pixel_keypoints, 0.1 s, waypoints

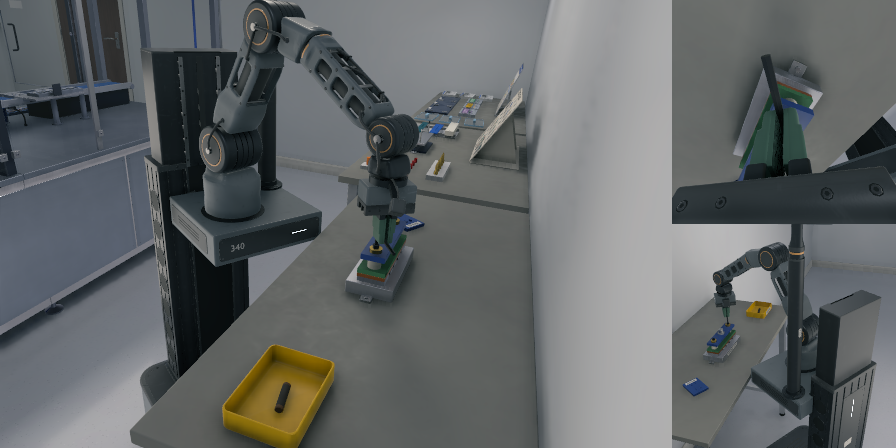R 89 19 883, -5 92 40, -97 5 -24, 5. Base. Camera 520, 6 -91 -41

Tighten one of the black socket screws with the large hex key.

R540424499540516493530512508 B500500500
